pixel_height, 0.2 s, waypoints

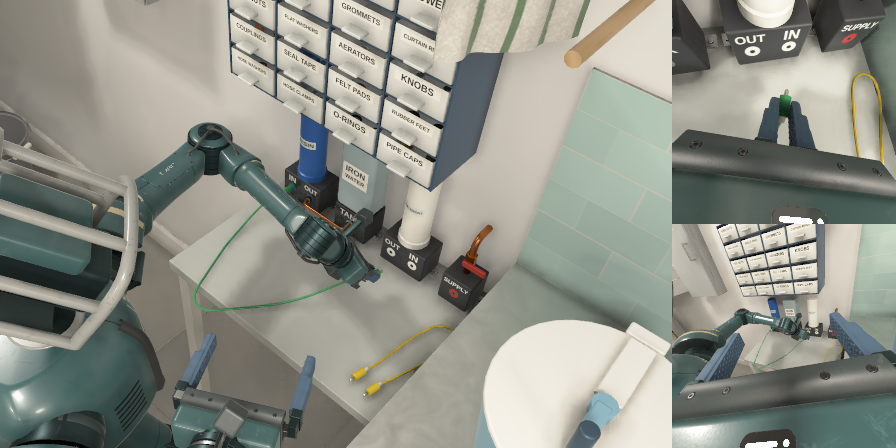R -42 695 445, 24 7 97, 97 -4 -24, 110. L 146 1079 902, 57 77 28, 43 1 -90, 13. Base. Camera 1149, 5 72 69, 100 -7 0

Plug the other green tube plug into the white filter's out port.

L369269060500480500487 B500500500
